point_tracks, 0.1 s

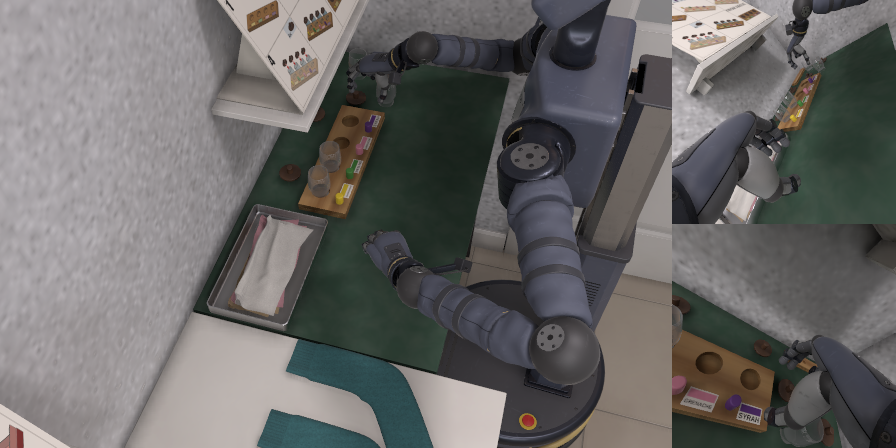R 79 -335 1840, -11 55 83, -88 -43 17, 63, tips 14 8 125, 23 85 126, 6 86 126, -10 40 66, -22 39 60. L 112 74 1477, -6 32 95, 31 91 -29, 40, tips 15 -19 124, 21 -74 125, 4 -74 126, -13 -75 122, -28 -77 110. Base. Camera 1372, -5 -61 -79
0: (373.1, 56.6, 1.741)
1: (380.5, 98.1, 1.833)
2: (351.5, 85.1, 1.847)
3: (0.014, 0.008, 0.125)
4: (0.023, 0.085, 0.126)
5: (0.006, 0.086, 0.126)
6: (-0.010, 0.040, 0.066)
7: (-0.022, 0.039, 0.060)
10: (398.4, 241.8, 1.364)
11: (394.7, 272.7, 1.469)
12: (385.1, 245.6, 1.486)
13: (0.015, -0.019, 0.124)
14: (0.021, -0.074, 0.125)
15: (0.004, -0.074, 0.126)
16: (-0.013, -0.075, 0.122)
17: (-0.028, -0.077, 0.110)
base: (0.000, 0.000, 0.000)

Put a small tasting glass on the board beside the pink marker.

0: (379.8, 49.0, 1.759)
1: (386.6, 90.6, 1.851)
2: (358.7, 76.2, 1.868)
3: (0.015, 0.008, 0.125)
4: (0.023, 0.086, 0.126)
6: (-0.010, 0.041, 0.066)
7: (-0.021, 0.039, 0.060)
10: (398.4, 241.9, 1.364)
11: (394.7, 272.7, 1.469)
12: (385.0, 245.7, 1.486)
13: (0.015, -0.020, 0.124)
15: (0.004, -0.074, 0.125)
17: (-0.027, -0.076, 0.109)
